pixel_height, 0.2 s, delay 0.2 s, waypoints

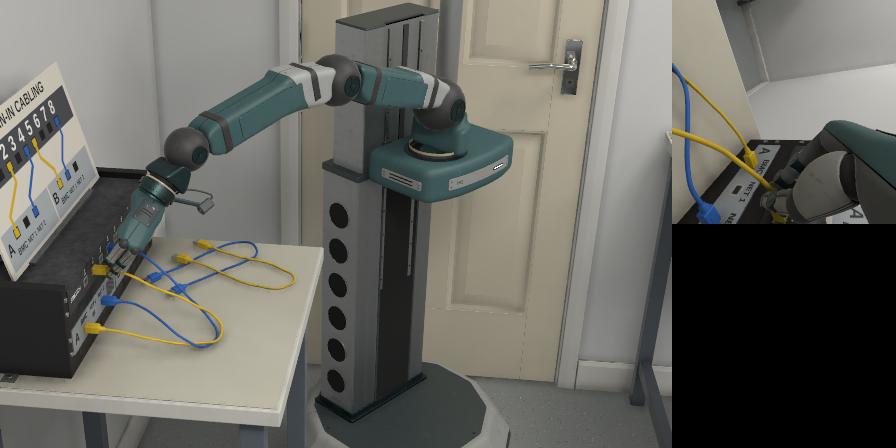R -364 819 1486, -58 81 8, -11 1 -99, 0, tips 18 39 125, 20 51 126, 6 45 63. Base. Camera 949, 1 44 90, 100 -1 0

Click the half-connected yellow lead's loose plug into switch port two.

R109266133499499500500t497504497i498498498m500499504 B500500500
